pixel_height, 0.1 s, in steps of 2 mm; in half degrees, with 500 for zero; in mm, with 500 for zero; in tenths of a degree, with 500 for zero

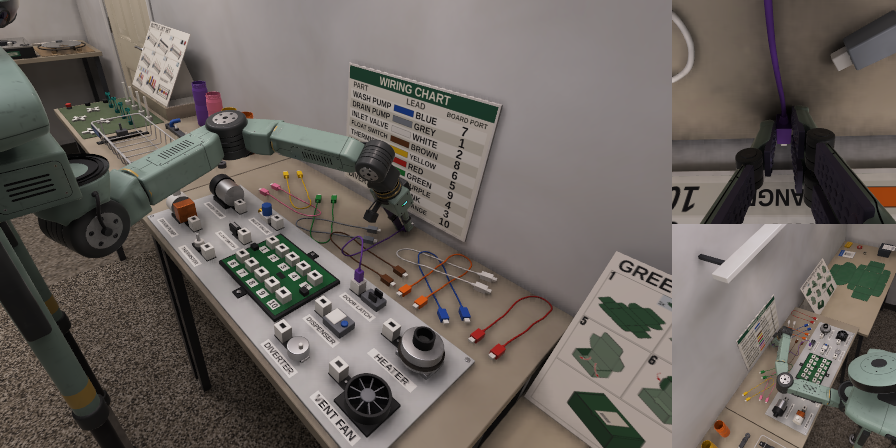R 194 563 830, 41 85 32, -62 0 79, 12. Base. Camera 1450, 2 57 82, 100 -3 0

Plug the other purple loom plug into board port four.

R404222443500500500488 B500500500
